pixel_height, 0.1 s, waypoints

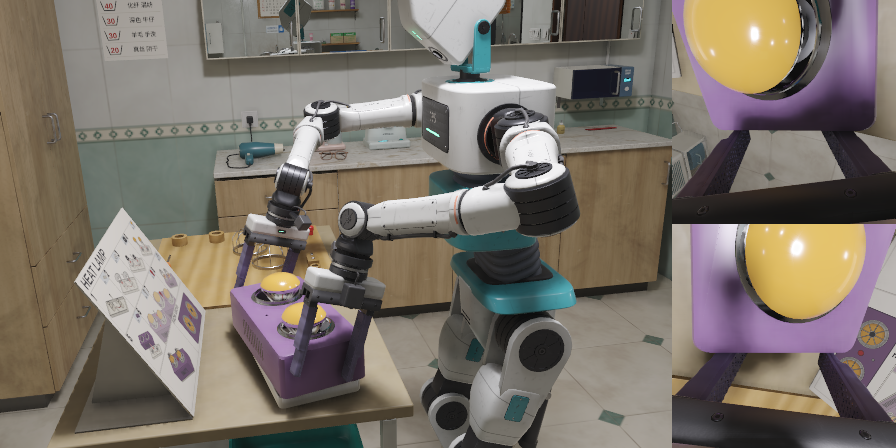R -189 550 1267, -33 94 -7, -85 -33 -41, 85. L -44 553 941, -29 94 -20, 87 34 35, 84. Base. Camera 625, -1 30 95, 100 4 0

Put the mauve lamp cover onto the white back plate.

R261291082499502501499 L319361081501501500501 B500500500
